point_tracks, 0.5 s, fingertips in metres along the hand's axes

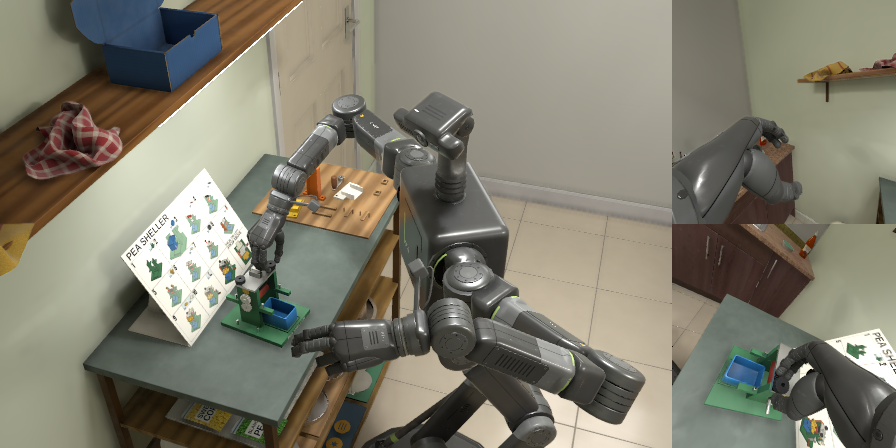R -167 101 1917, 4 80 59, -64 48 -60, 26, tips 14 26 124, 24 68 125, 6 67 125, -10 40 65, -22 39 58. L -31 199 1203, -65 33 69, 75 10 66, 61, tips 15 -8 124, 24 -85 125, 6 -85 125, -10 -40 66, -21 -39 59. Base. Camera 1382, -3 -80 -59
0: (265.8, 224.8, 1.846)
1: (276.5, 257.5, 1.931)
2: (264.0, 266.7, 1.903)
3 thumb: (0.014, 0.026, 0.124)
4 index: (0.024, 0.068, 0.125)
5 middle: (0.006, 0.067, 0.125)
6 ring: (-0.010, 0.040, 0.065)
7 little: (-0.022, 0.039, 0.058)
10: (366.1, 328.3, 1.121)
11: (334.9, 345.7, 1.230)
12: (296.5, 346.1, 1.177)
13 thumb: (0.015, -0.008, 0.124)
14 index: (0.024, -0.085, 0.125)
15 middle: (0.006, -0.085, 0.125)
16 ring: (-0.010, -0.040, 0.066)
17 little: (-0.021, -0.039, 0.059)
base: (0.000, 0.000, 0.000)

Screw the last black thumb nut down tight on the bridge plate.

0: (265.7, 224.5, 1.846)
1: (269.2, 256.2, 1.936)
2: (270.4, 267.6, 1.898)
3 thumb: (0.015, 0.027, 0.124)
4 index: (0.024, 0.067, 0.125)
5 middle: (0.007, 0.068, 0.125)
6 ring: (-0.010, 0.040, 0.066)
7 little: (-0.021, 0.040, 0.060)
10: (366.0, 328.4, 1.121)
11: (334.9, 345.7, 1.230)
12: (296.4, 346.1, 1.177)
17 little: (-0.021, -0.039, 0.060)
